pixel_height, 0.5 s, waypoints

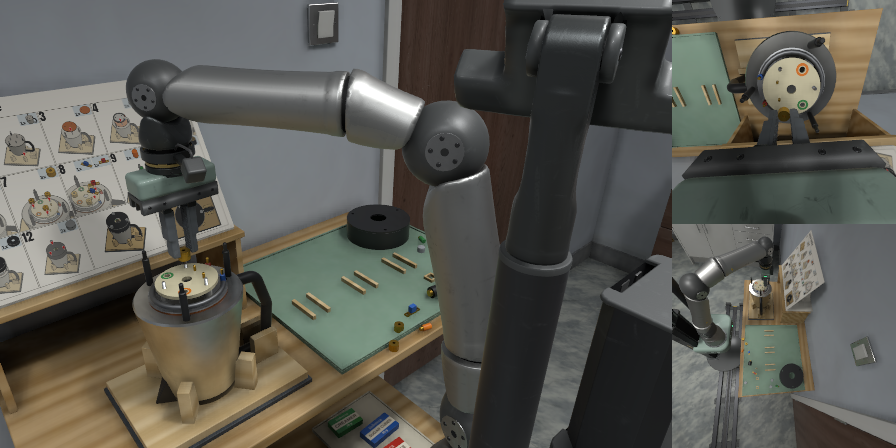R -225 369 663, 0 100 0, -75 0 -66, 17. Base. Camera 620, 0 45 89, 100 0 0

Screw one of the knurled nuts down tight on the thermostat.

R183252239500501500484 B500499500
